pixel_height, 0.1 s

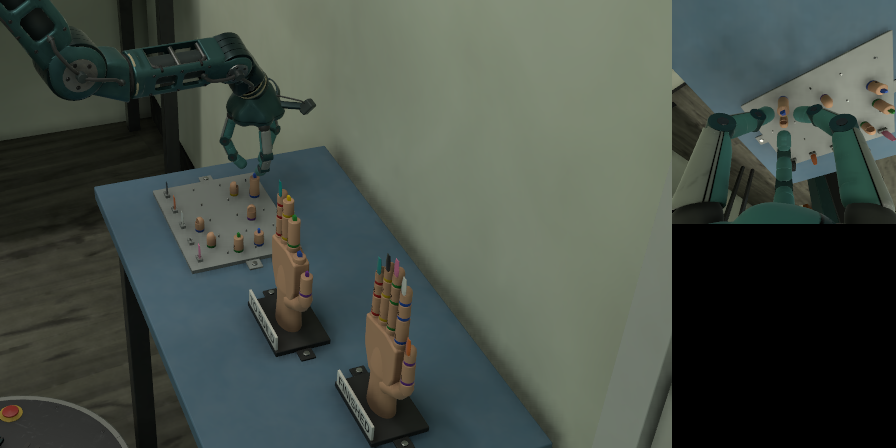R -96 1006 1586, 0 100 0, -56 0 -83, 28, tips 0 -22 152, 19 11 152, -19 11 152. Base. Camera 1088, 3 58 81, 100 -5 0

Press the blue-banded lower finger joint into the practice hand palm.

R254164074500500500501t500501500i500500500m501500500 B500500500
